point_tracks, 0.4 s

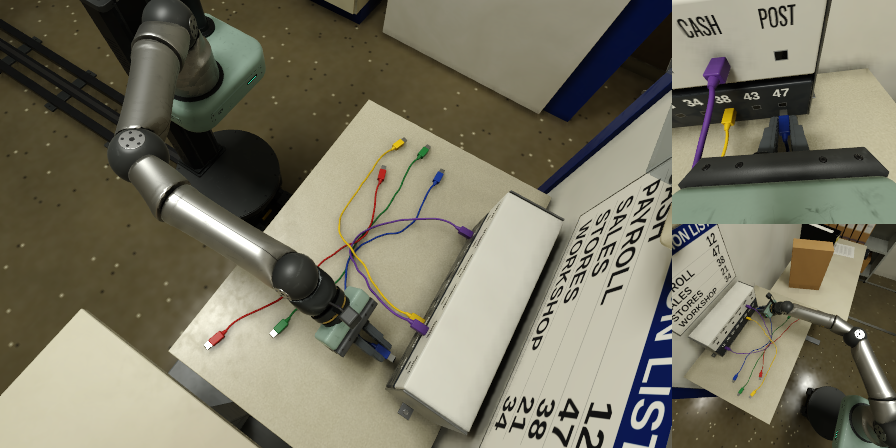R 82 232 699, 67 66 34, -57 75 -33, 15. Base. Camera 1569, 3 -39 -92
0: (336.0, 311.2, 0.658)
1: (384.4, 340.4, 0.705)
2: (374.4, 356.7, 0.693)
base: (0.000, 0.000, 0.000)

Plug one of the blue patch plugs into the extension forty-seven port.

0: (336.9, 313.9, 0.661)
1: (383.8, 345.2, 0.705)
2: (378.3, 354.7, 0.699)
